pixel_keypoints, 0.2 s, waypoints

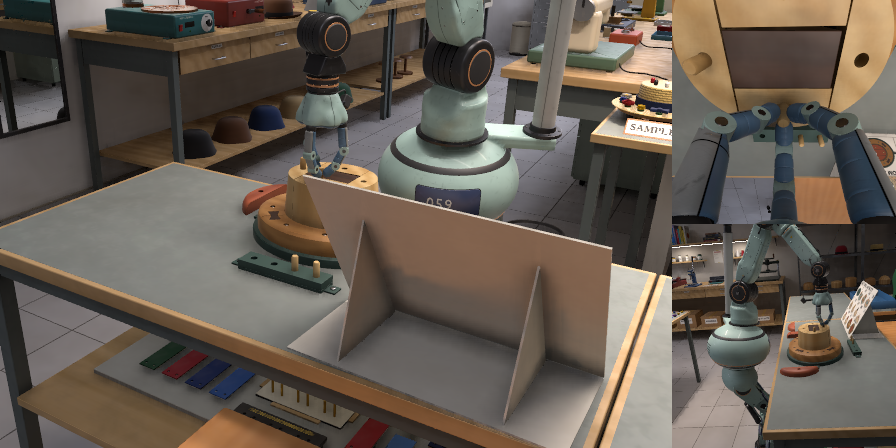R -29 -104 1342, -3 92 38, 51 34 -79, 8, tips 0 -13 146, 10 6 146, -10 6 147. Base. Camera 591, 2 -92 -39

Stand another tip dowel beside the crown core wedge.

R485328501481418499486422503t500506497i493495496m507496496 B500500500
